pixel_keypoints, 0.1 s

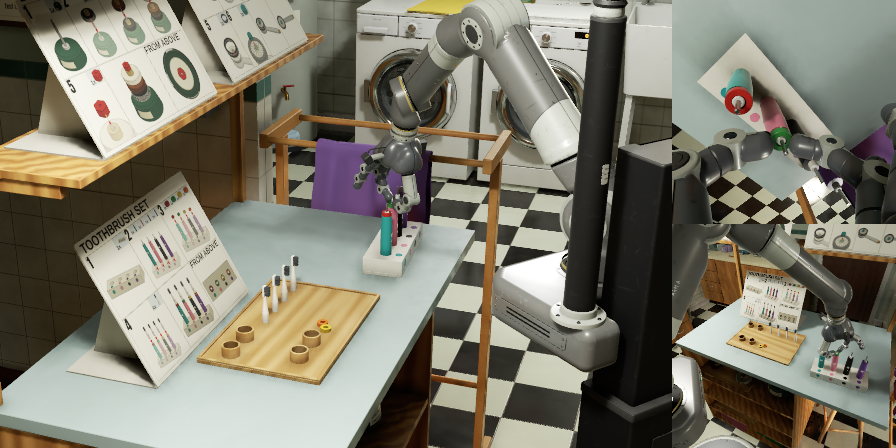R 127 -48 2409, -11 82 55, -50 -53 69, 13, tips 0 -22 158, 30 100 174, 0 15 160, -30 100 173. Camera 1867, 0 -92 -38

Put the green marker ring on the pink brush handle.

R562399500559473499550460501t500498500i500500500m500501500r500500500
